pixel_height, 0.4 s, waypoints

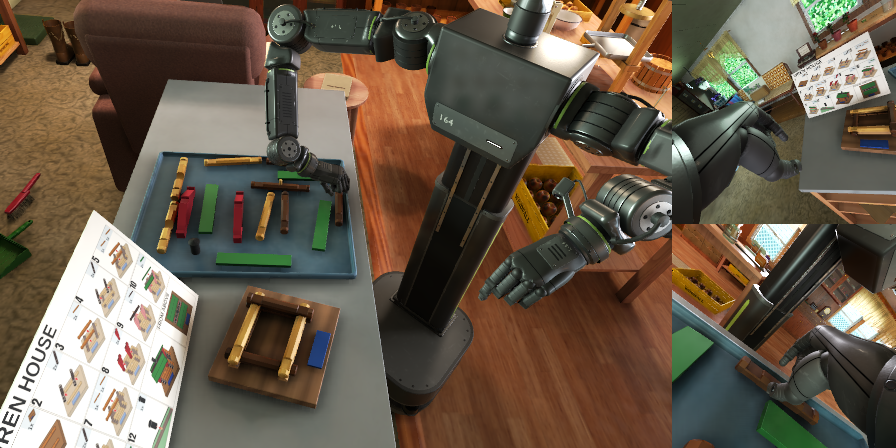R 96 814 899, 35 94 0, 94 -35 0, 15, tips 13 20 104, 13 59 105, 5 36 62, -8 34 56, -18 33 50. L 276 486 357, -29 96 -1, 83 25 49, 18, tips 13 -18 104, 13 -61 105, 5 -37 62, -8 -34 56, -18 -33 50. Base. Camera 861, 8 72 69, 99 -11 0

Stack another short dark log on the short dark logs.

R336195027499501501499t500500500i500500500m500500500r500500499l500500500 L494290375500500500499t500499500i499500500m501500500r501500500l500500499 B500500500
